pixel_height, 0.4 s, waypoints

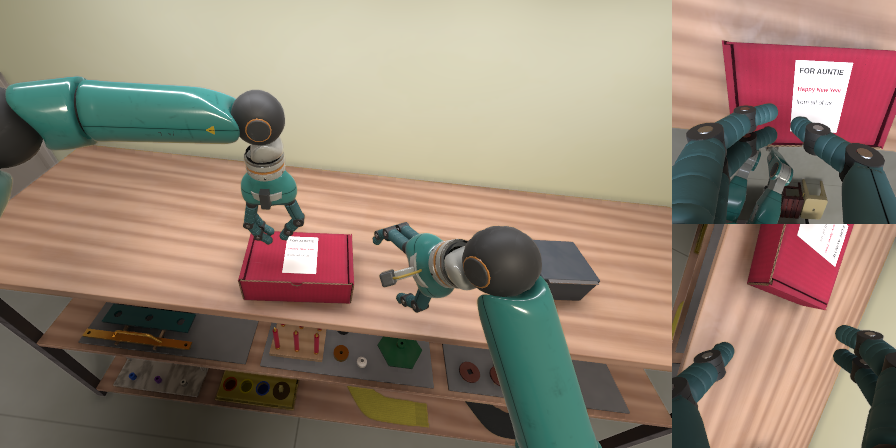R 124 432 340, -25 79 56, -32 -62 72, 89, tips 0 -54 146, 12 53 147, -12 53 147. L -88 445 423, 3 100 3, 100 -3 -1, 11, tips 0 15 145, 12 -14 147, -12 -13 146. Base. Camera 578, 4 70 71, 100 -6 0

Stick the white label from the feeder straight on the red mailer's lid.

R393267146500500500501t500500500i500500500m500500500 L218244145508502488572t500538500i500463500m500462500 B500500500
